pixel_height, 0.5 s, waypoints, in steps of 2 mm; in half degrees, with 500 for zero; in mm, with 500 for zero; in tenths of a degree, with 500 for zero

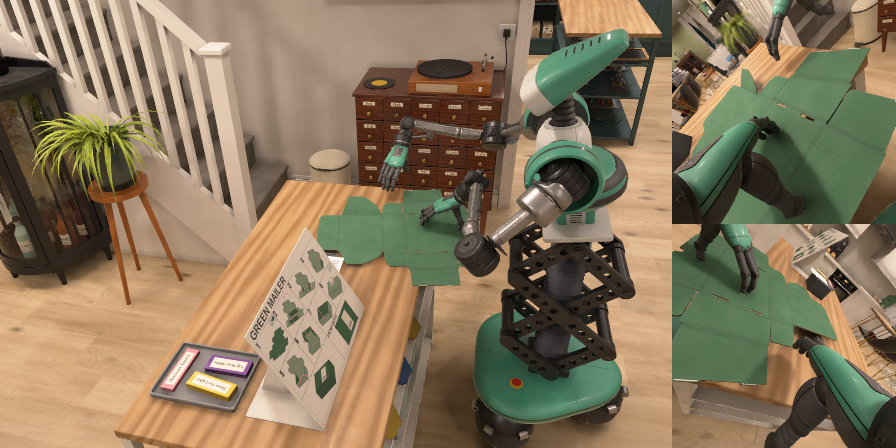R 175 1050 1869, 0 100 -1, -48 -1 -88, 96, tips 15 -37 106, 21 129 107, 4 130 108, -13 131 105, -31 125 83. L 306 1075 1600, 3 100 -1, 89 -3 -46, 96, tips 15 3 123, 21 -115 116, 4 -122 115, -13 -119 115, -28 -115 94. Base. Camera 1884, -4 55 84, 100 6 0

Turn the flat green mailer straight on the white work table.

R402175421501506499500t500500500i500500500m501501500r500500500l500500500 L445227399498500496500t500513497i500495498m500507503r500500500l500500500 B500500500
